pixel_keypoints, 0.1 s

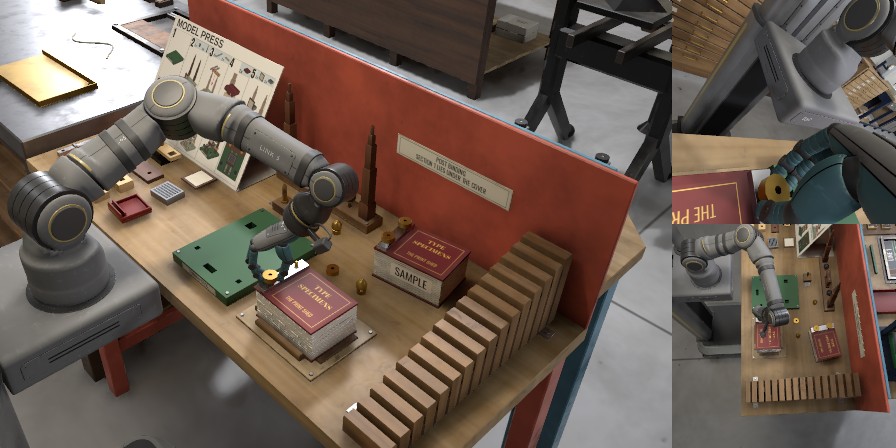R -114 89 1183, -3 80 60, -100 -7 5, 19, tips 14 23 104, 18 55 105, 3 54 105. Base. Camera 1765, 3 -80 -60

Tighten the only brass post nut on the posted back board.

R432491500441576498428571502t500513496i500490497m500495498
